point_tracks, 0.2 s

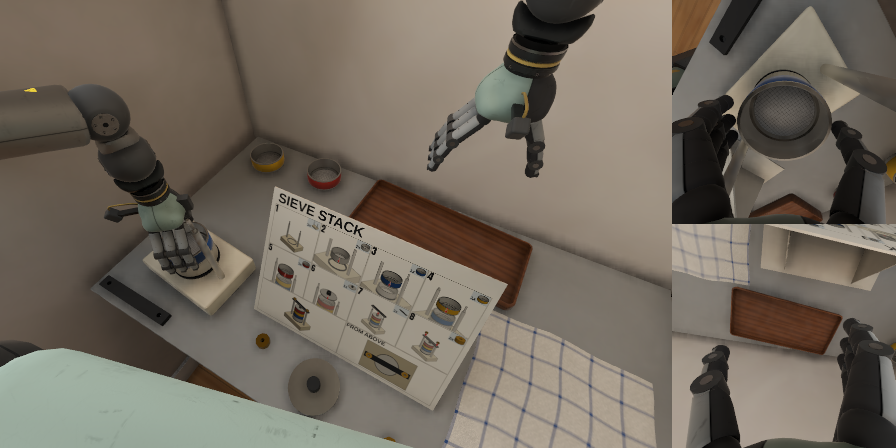R 229 -99 492, 0 61 79, -97 -19 15, 126, tips 0 -75 145, 23 74 147, 0 74 147, -23 74 147. L -327 36 684, 0 61 80, -19 -78 60, 113, tips 0 66 145, 23 -64 146, 0 -64 146, -23 -64 147. Base. Camera 692, 0 -60 -80
0: (517.0, 86.2, 0.397)
1: (531.5, 167.0, 0.482)
2: (434.2, 152.1, 0.503)
3: (0.000, -0.075, 0.145)
4: (0.023, 0.074, 0.147)
5: (0.000, 0.074, 0.147)
6: (-0.023, 0.074, 0.147)
10: (159.3, 203.4, 0.588)
11: (186.9, 216.2, 0.723)
12: (180.8, 266.2, 0.644)
13: (0.000, 0.066, 0.145)
14: (0.023, -0.064, 0.146)
15: (0.000, -0.064, 0.146)
16: (-0.023, -0.064, 0.147)
base: (0.000, 0.000, 0.000)

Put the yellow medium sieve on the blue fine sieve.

0: (517.3, 86.3, 0.396)
1: (531.8, 167.1, 0.481)
2: (434.4, 152.2, 0.503)
10: (152.2, 182.1, 0.563)
11: (182.2, 199.5, 0.698)
12: (175.3, 249.2, 0.619)
13: (0.000, 0.067, 0.145)
14: (0.023, -0.065, 0.146)
16: (-0.023, -0.065, 0.146)
